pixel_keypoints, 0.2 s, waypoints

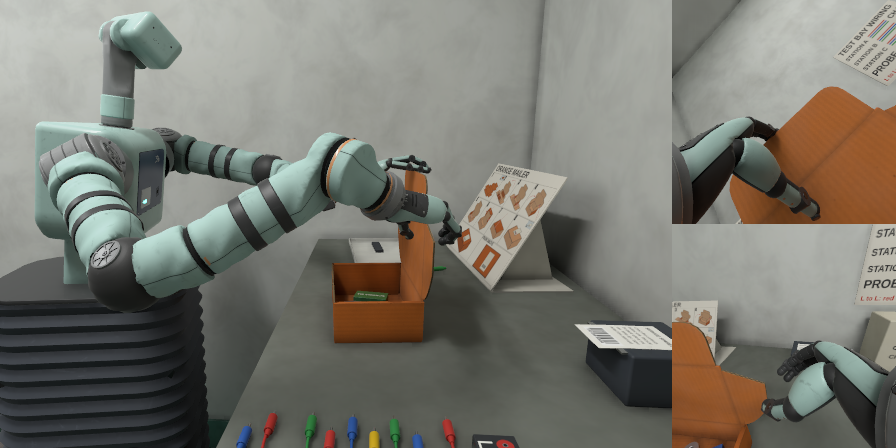R 135 15 675, 19 52 83, 97 2 -23, 35, tips 13 15 104, 17 63 105, 3 63 105. L 147 -64 877, 86 52 -3, -49 83 26, 81, tips 12 10 103, 18 -89 104, 3 -90 105. Base. Camera 368, 0 -98 -20

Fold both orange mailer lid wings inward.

R586443501568512501608513500t500500500i500500500m500500500 L502415504541492503567430505t500499500i499502500m500502500 B500500500
